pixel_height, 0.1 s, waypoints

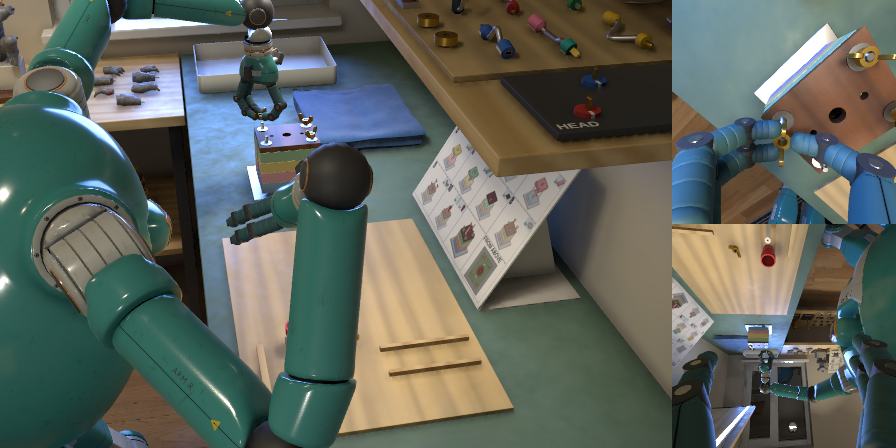R -59 545 911, -25 64 73, -95 1 -32, 126, tips 0 -75 146, 12 74 147, -12 74 147. L -164 730 1643, -1 100 0, 83 0 -56, 6, tips 0 13 130, 12 -9 130, -12 -10 130. Base. Camera 877, 0 52 86, 100 0 0

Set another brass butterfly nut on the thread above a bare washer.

R291218332t500500500i500500500m500500500 L262123134499501499494t500496498i500503498m500505497 B500500500
